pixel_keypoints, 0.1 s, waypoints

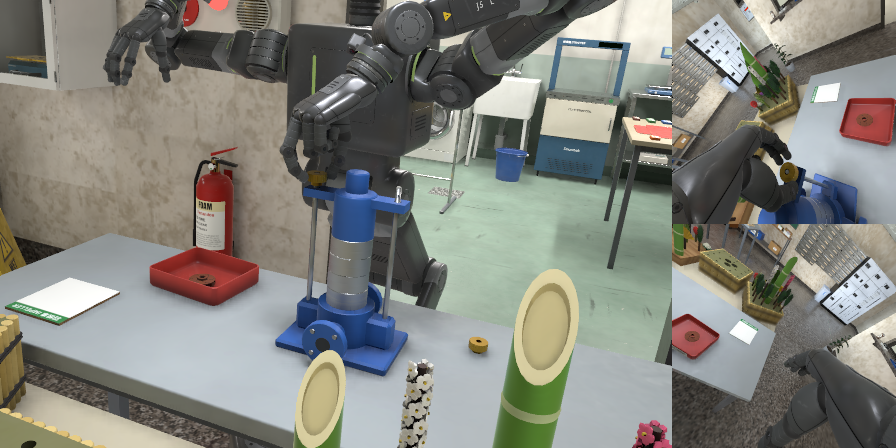R -386 -295 1219, -7 95 31, -50 24 -83, 96, tips 15 -12 123, 21 106 124, 4 106 125, -13 107 122, -28 104 102. L -27 -75 848, -7 95 31, 92 -6 39, 30, tips 15 -24 124, 24 -69 125, 6 -69 125, -10 -41 63, -22 -41 56. Base. Camera 455, 7 -95 -31

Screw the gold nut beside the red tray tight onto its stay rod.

R308188500330280500287283500t500500500 L484290501492416512466423488t500501500i500500500m500501500r500500502l500500500 B500500500
